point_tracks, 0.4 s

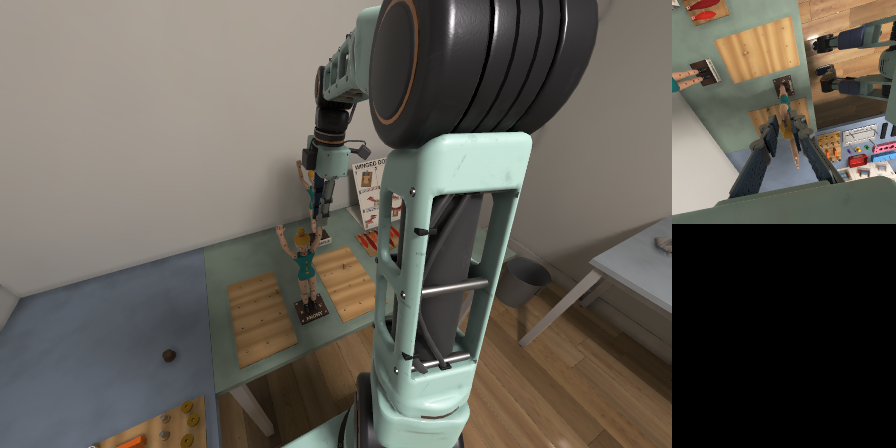R -40 -23 619, -14 80 58, 43 57 -70, 21. Base. Camera 766, 0 -77 -64
0: (324.3, 168.8, 0.549)
1: (315.8, 209.2, 0.633)
2: (322.2, 218.4, 0.604)
base: (0.000, 0.000, 0.000)

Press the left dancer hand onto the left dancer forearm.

0: (324.5, 159.4, 0.534)
1: (315.7, 202.1, 0.617)
2: (322.3, 211.2, 0.589)
